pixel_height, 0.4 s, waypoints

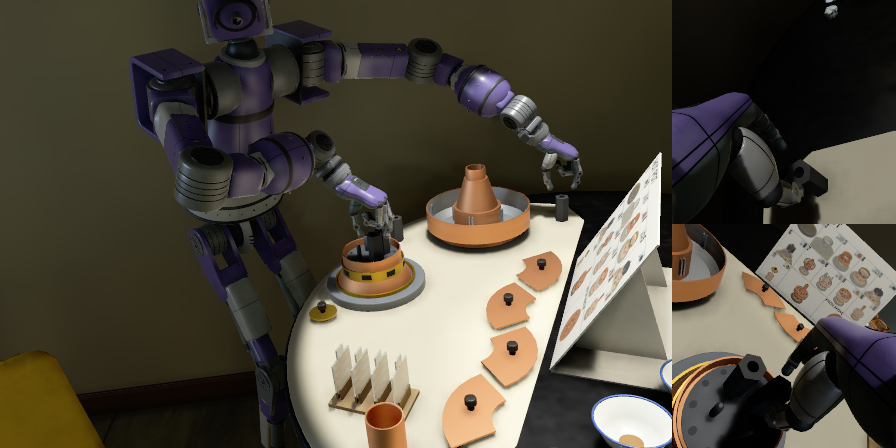R 7 560 1211, 0 100 0, 95 0 -31, 26, tips 14 18 124, 15 75 126, 6 44 74, -10 41 66. L 505 611 1468, 0 100 0, -99 0 15, 26, tips 15 -18 124, 15 -76 126, 6 -43 74, -10 -40 66. Base. Camera 712, -5 40 91, 99 14 0

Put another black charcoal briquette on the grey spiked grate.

R373233147500498500474t501510499i501488499m500499500r500500499 L561184101500500500499t500499500i500501500m500500499r500500500 B500500500
